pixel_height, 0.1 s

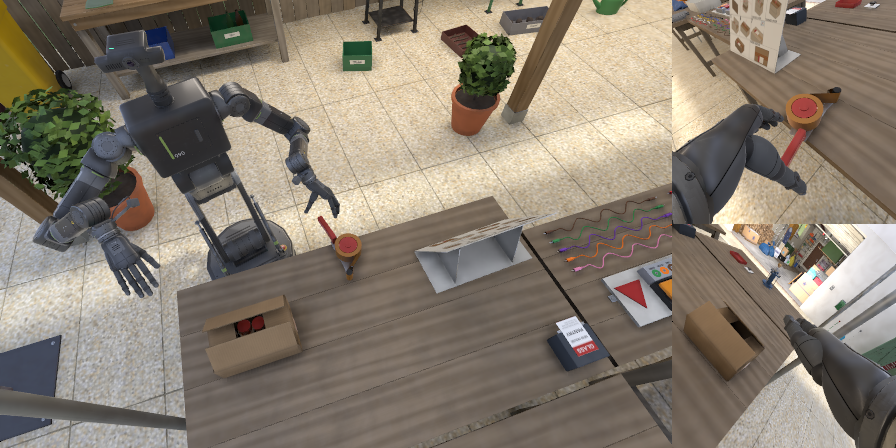R -604 917 432, 15 97 -19, 61 -24 -75, 30, tips 55 104 74, 27 143 97, 4 153 102, -17 142 101, -40 124 84. L -118 1144 781, -13 89 -43, -99 -8 14, 96, tips 15 12 123, 21 -106 124, 4 -106 126, -13 -107 122, -28 -103 103. Base. Camera 1281, -4 84 54, 100 5 0

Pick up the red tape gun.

R147271365500500500501t500500500i500500500m500499501r500503496l500500500 L322215091496477512500t500499500i500500500m500500500r500501500l499498499 B500500500
